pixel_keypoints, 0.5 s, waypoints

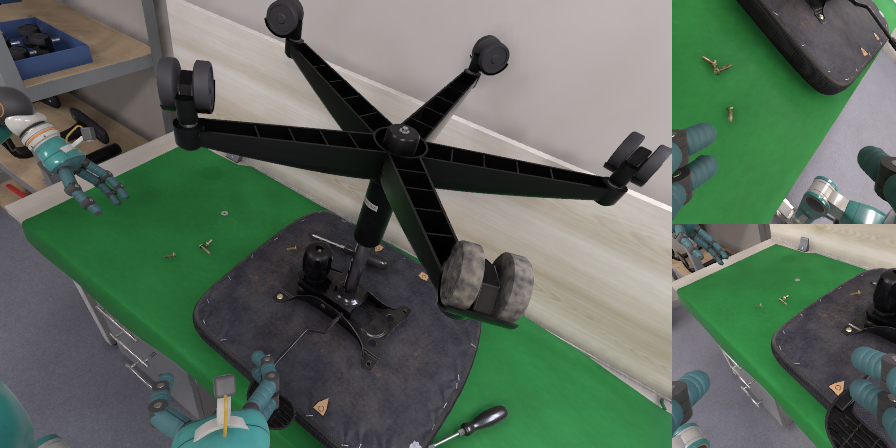R -147 186 467, -33 -25 91, 94 -4 33, 91, tips 0 -57 146, 12 51 147, -12 51 147. L -468 -46 778, 61 74 30, 13 28 -95, 91, tips 0 57 146, 12 -51 147, -12 -51 147. Camera 747, 15 -71 -69

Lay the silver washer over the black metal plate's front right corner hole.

R387840501349732514411716487t500516495i500476484m500476484 L264392565301463595311454543t500484494i500523483m500523483
